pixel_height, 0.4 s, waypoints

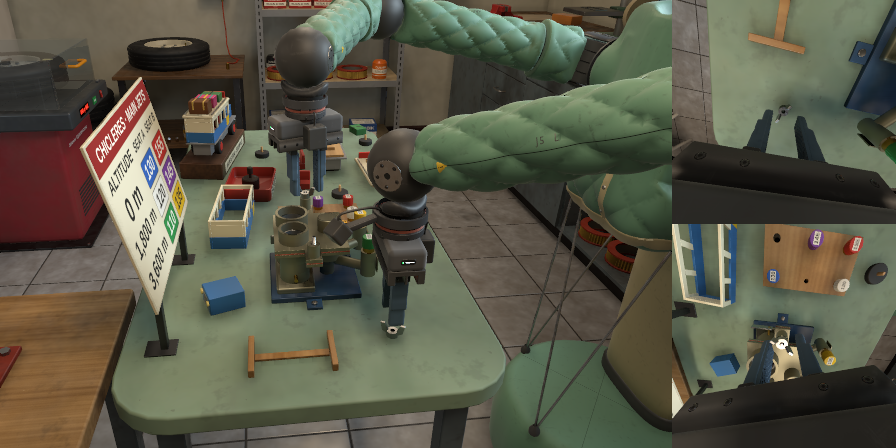R -45 367 837, 0 100 0, 89 0 46, 32. L 83 449 609, 0 100 -1, -12 1 99, 32. Base. Camera 496, 1 46 89, 100 -1 0

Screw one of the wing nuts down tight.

R304188124500500500500 L392307047
